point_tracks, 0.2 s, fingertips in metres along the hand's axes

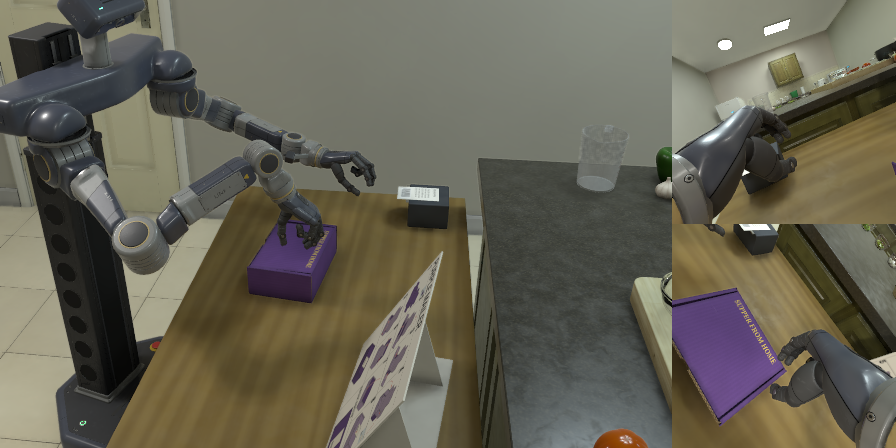R -91 38 1650, -21 84 49, 95 6 31, 38, tips 15 20 124, 23 73 126, 7 73 125, -10 40 66, -21 39 60. L 71 -100 1930, 56 82 -9, -71 53 47, 31, tips 15 -24 124, 24 -70 126, 6 -70 126, -10 -40 66, -22 -39 60. Base. Camera 1008, 0 -87 -50
0: (304.9, 194.2, 1.591)
1: (282.4, 239.2, 1.641)
2: (307.0, 240.5, 1.659)
3 thumb: (0.015, 0.020, 0.124)
4 index: (0.023, 0.073, 0.126)
5 middle: (0.007, 0.073, 0.125)
6 ring: (-0.010, 0.040, 0.066)
7 little: (-0.021, 0.039, 0.060)
10: (336.2, 148.7, 1.940)
11: (354.8, 190.6, 1.942)
12: (368.5, 180.0, 1.918)
13 thumb: (0.015, -0.024, 0.124)
14 index: (0.024, -0.070, 0.126)
15 middle: (0.006, -0.070, 0.126)
16 ring: (-0.010, -0.040, 0.066)
17 little: (-0.022, -0.039, 0.060)
base: (0.000, 0.000, 0.000)

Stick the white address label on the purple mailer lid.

0: (303.7, 192.8, 1.590)
1: (283.0, 239.4, 1.637)
2: (305.8, 239.6, 1.656)
3 thumb: (0.015, 0.022, 0.124)
4 index: (0.023, 0.072, 0.125)
5 middle: (0.007, 0.071, 0.125)
6 ring: (-0.010, 0.041, 0.066)
7 little: (-0.020, 0.039, 0.060)
10: (344.5, 148.2, 1.989)
11: (364.4, 188.2, 1.982)
12: (377.2, 176.7, 1.958)
14 index: (0.024, -0.070, 0.125)
17 little: (-0.021, -0.039, 0.059)
